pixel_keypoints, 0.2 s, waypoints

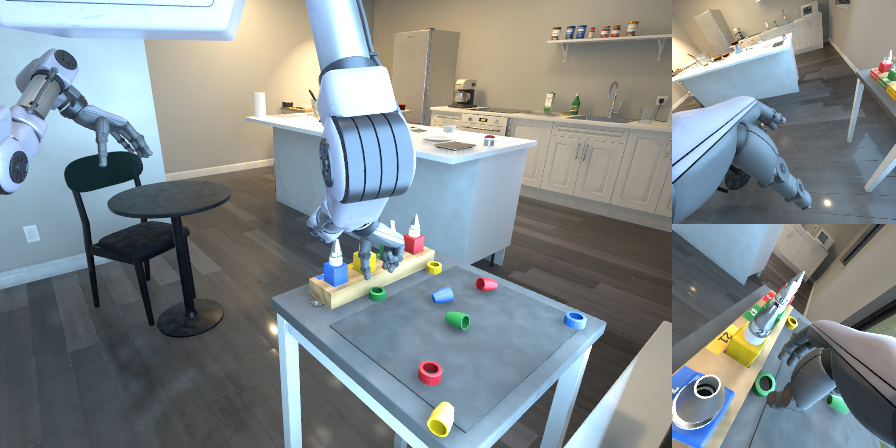R 96 104 891, 0 93 37, 78 -23 58, 49, tips 15 15 125, 23 79 125, 5 79 125, -11 40 66, -27 37 59. L -525 -168 969, 29 93 23, -49 35 -80, 96, tips 15 12 123, 26 -105 124, 5 -106 125, -16 -106 122, -40 -102 103. Base. Camera 1347, 1 -93 -37

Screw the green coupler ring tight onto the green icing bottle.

R543496502529576499552562504t500500500i500500500m500500500r500500499l500500500 L270327500 B500500500
